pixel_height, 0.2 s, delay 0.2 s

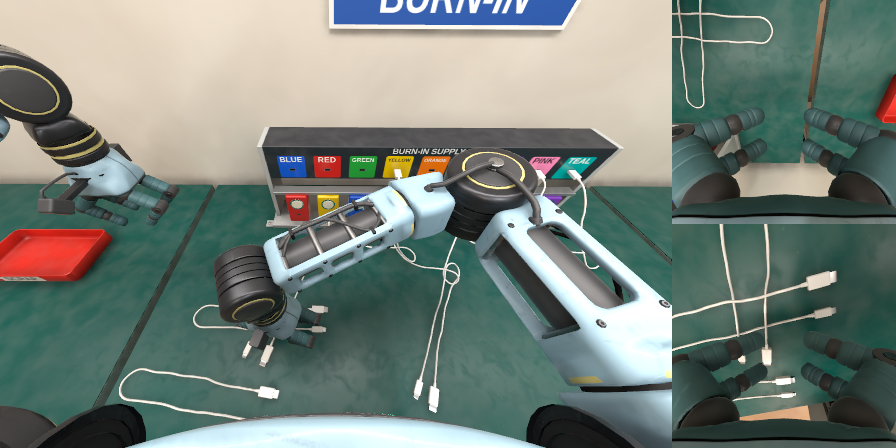R -97 465 125, 2 100 5, 97 -1 -26, 33, tips 19 -25 109, 19 25 110, -19 25 109, -19 -25 109. L -343 311 270, 0 100 0, -100 0 -1, 34, tips 19 25 110, 19 -25 109, -19 -25 109, -19 25 110. Base. Head 0 50. Camera 521, 0 77 64, 100 0 0

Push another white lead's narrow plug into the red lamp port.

R285326056500500500501t500500500i500500500m500500500r500499500 L148218211500500500501t500500500i500500500m500500500r500500500 B511565500 E500500
